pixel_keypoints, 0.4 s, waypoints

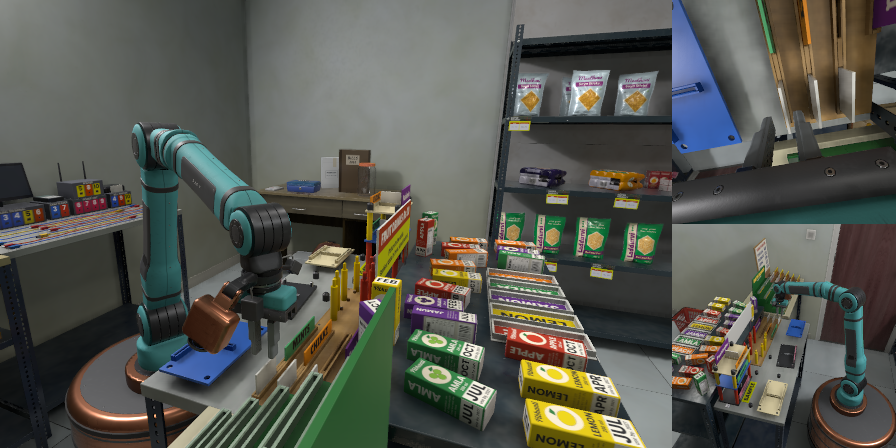R -130 226 660, -2 97 24, 94 10 -32, 23. Base. Camera 458, 1 -97 -24

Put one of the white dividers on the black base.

R427623514420708514440716513 B500500500
